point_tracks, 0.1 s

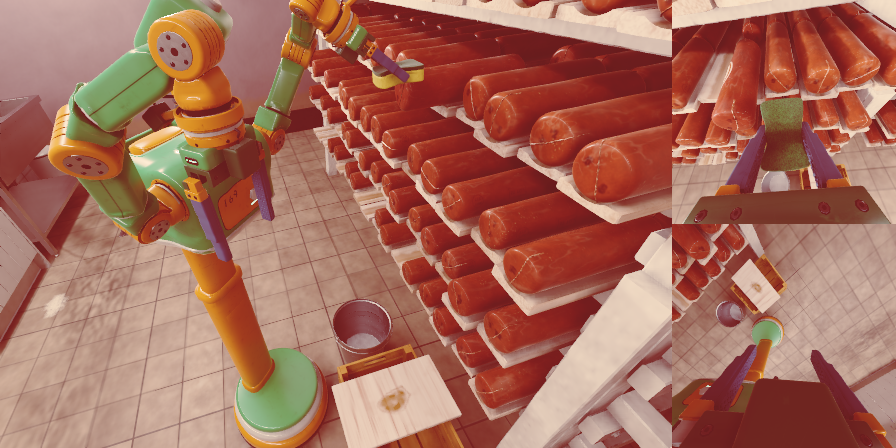R -122 9 454, 7 77 63, -48 58 -66, 80. L 130 -322 702, 79 31 54, 27 60 -75, 47. Camera 1617, -7 -77 -63
0: (220.7, 149.6, 0.378)
1: (268.1, 209.2, 0.486)
2: (219.8, 252.8, 0.421)
10: (353.4, 36.5, 0.638)
11: (402.9, 75.3, 0.677)
12: (389.9, 67.1, 0.727)

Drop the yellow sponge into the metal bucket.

0: (221.0, 149.3, 0.378)
1: (268.3, 209.1, 0.487)
2: (220.0, 252.5, 0.421)
10: (353.4, 41.1, 0.645)
11: (401.7, 79.7, 0.686)
12: (389.1, 71.6, 0.735)
